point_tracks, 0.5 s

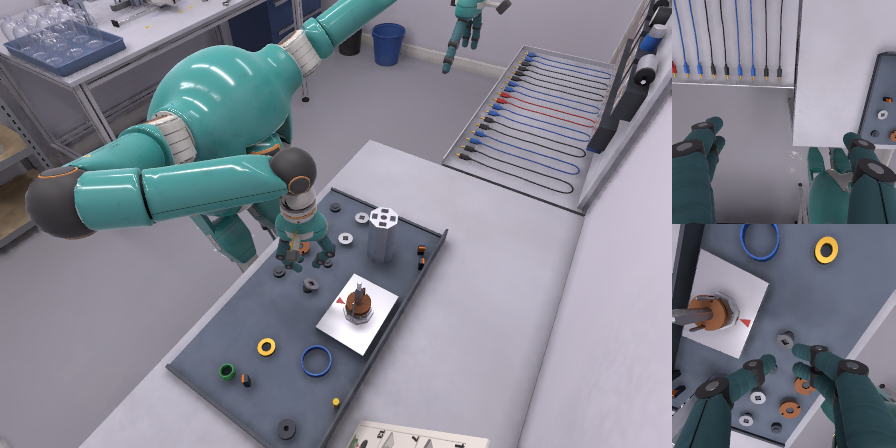R -57 75 745, 4 65 76, -100 -4 8, 17, tips 0 -18 145, 12 17 146, -12 17 146. L 296 -409 910, 2 65 76, -55 64 -54, 126, tips 0 75 145, 12 -74 147, -12 -74 147. Base. Camera 728, -2 -65 -76
0: (299.8, 220.7, 0.654)
1: (315.6, 261.3, 0.743)
2: (296.9, 260.5, 0.746)
3: (0.000, -0.018, 0.145)
4: (0.012, 0.017, 0.146)
5: (-0.012, 0.017, 0.146)
10: (470.4, -2.1, 0.820)
11: (446.0, 65.5, 0.871)
12: (469.1, 41.4, 0.950)
13: (0.000, 0.075, 0.145)
14: (0.012, -0.074, 0.147)
15: (-0.012, -0.074, 0.147)
base: (0.000, 0.000, 0.000)

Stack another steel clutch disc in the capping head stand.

0: (313.8, 213.3, 0.688)
1: (327.6, 262.5, 0.761)
2: (298.6, 255.8, 0.771)
3: (0.000, -0.030, 0.145)
4: (0.012, 0.029, 0.146)
5: (-0.012, 0.029, 0.146)
10: (470.4, -2.1, 0.820)
11: (446.0, 65.6, 0.871)
12: (469.1, 41.4, 0.950)
